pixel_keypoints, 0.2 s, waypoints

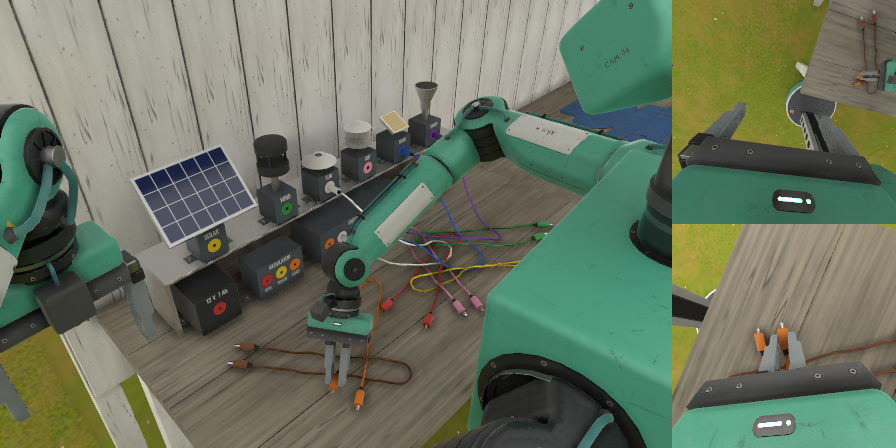R 0 279 946, -8 99 10, -96 -10 25, 13. L -228 126 473, 4 82 57, 68 -44 58, 110. Base. Camera 814, -5 -82 -57

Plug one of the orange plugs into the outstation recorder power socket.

R515592481508690485497685485 L202550499 B500500500
